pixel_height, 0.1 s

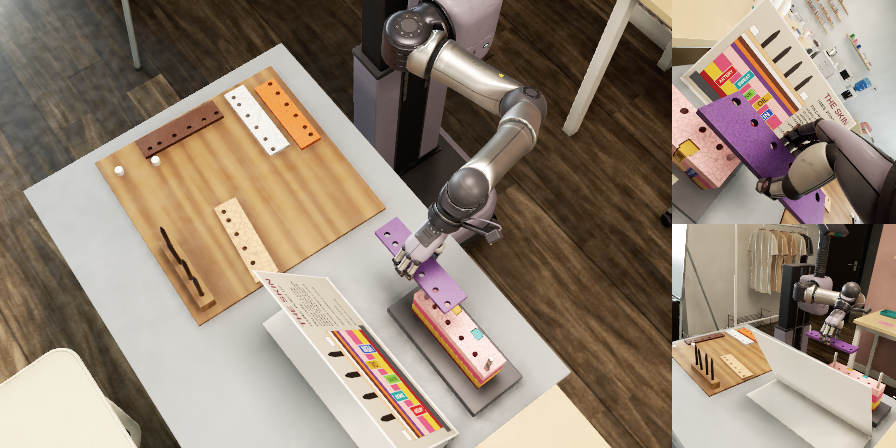R 131 1357 586, 0 100 0, -80 0 -60, 50, tips 13 8 105, 18 69 105, 3 70 105, -11 70 102. Base. Camera 1576, -2 90 45, 100 2 0

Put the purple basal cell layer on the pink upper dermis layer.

R445288219499500499485t500526496i500486498m500493499r500496500 B500500500
